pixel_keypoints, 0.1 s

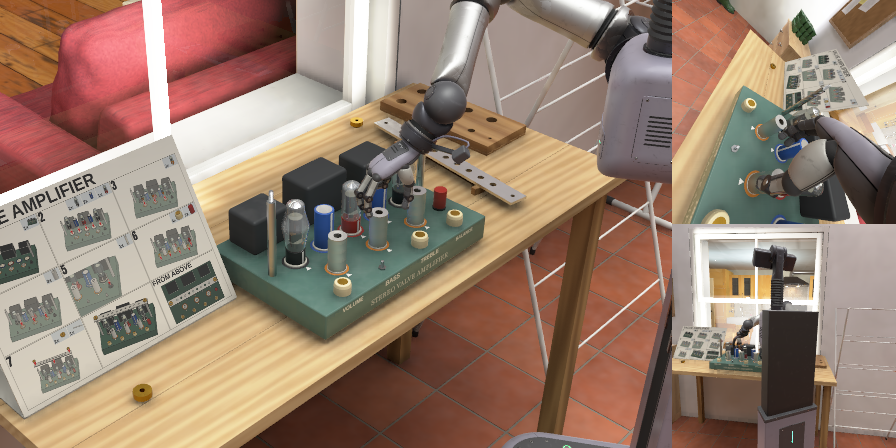R 86 -29 1746, -2 84 54, -95 15 -27, 54, tips 12 6 104, 20 73 105, 5 72 105, -8 34 55. Base. Camera 1080, 2 -84 -54

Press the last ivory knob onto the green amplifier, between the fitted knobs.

R553380500568469500530477500t500500500i500500500m500500500r500500499 B453476449
